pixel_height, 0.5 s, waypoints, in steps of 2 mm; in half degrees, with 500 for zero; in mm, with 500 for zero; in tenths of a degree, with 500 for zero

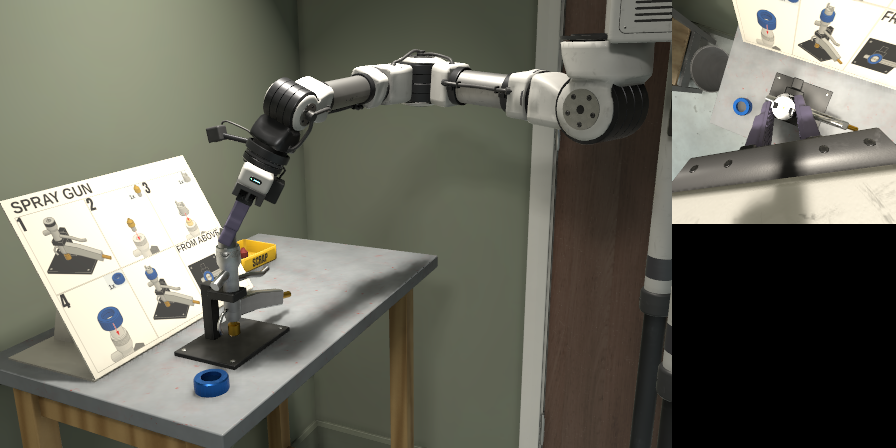R -178 292 1029, -48 88 -4, -7 1 100, 28. Base. Camera 1284, -1 26 96, 100 3 0

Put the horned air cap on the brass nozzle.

R227234495500500499524 B500500500
